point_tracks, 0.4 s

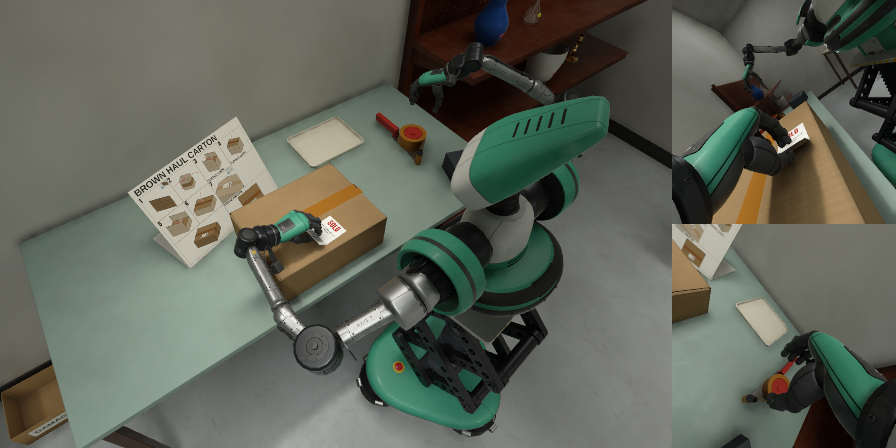R 289 -391 1302, -2 59 80, -84 -45 31, 62, tips 15 8 124, 21 85 125, 4 85 125, -12 86 122, -27 88 109. L -65 33 1149, 42 26 87, -69 71 12, 8, tips 16 -38 123, 21 -61 125, 8 -62 125, -12 -56 120, -28 -60 109. Base. Camera 1104, 1 -60 -80
0: (430.9, 70.6, 1.205)
1: (434.7, 108.2, 1.289)
2: (411.8, 99.3, 1.314)
3: (0.015, 0.008, 0.124)
4: (0.021, 0.085, 0.125)
5: (0.004, 0.085, 0.125)
6: (-0.012, 0.086, 0.122)
7: (-0.027, 0.088, 0.109)
10: (291.2, 224.0, 1.044)
11: (309.2, 238.0, 1.150)
12: (315.9, 231.0, 1.147)
13: (0.016, -0.038, 0.123)
14: (0.021, -0.061, 0.125)
15: (0.008, -0.062, 0.125)
16: (-0.012, -0.056, 0.120)
17: (-0.028, -0.060, 0.109)
base: (0.000, 0.000, 0.000)

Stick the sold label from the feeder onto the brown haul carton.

0: (430.8, 70.6, 1.205)
1: (434.6, 108.2, 1.289)
2: (411.8, 99.3, 1.315)
10: (304.3, 213.9, 1.049)
11: (307.8, 239.2, 1.150)
12: (323.3, 227.2, 1.157)
13: (0.014, -0.018, 0.123)
14: (0.021, -0.069, 0.125)
15: (0.005, -0.070, 0.125)
16: (-0.012, -0.068, 0.122)
17: (-0.027, -0.071, 0.109)
